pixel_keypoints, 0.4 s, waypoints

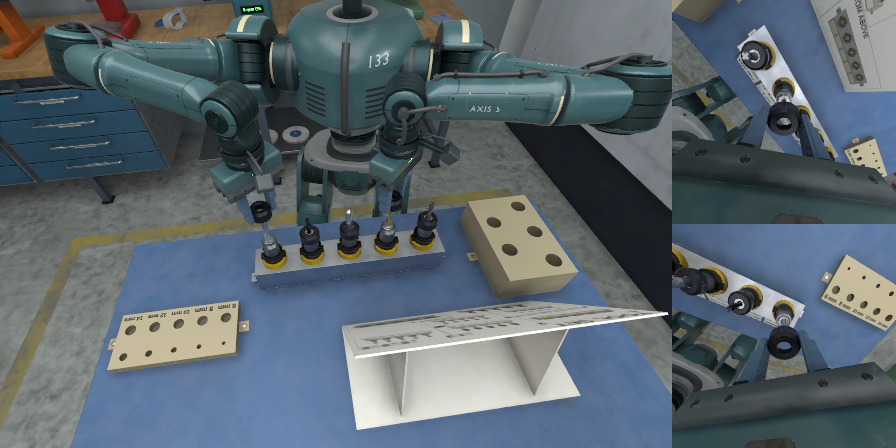R -143 -26 624, 2 65 76, -71 55 -44, 41. L 109 -49 648, 4 65 76, -61 62 -50, 41. Base. Camera 690, -3 -64 -77

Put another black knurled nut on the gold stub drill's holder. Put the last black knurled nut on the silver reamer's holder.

R413423541436482531416503540 L558409547546489546558467536
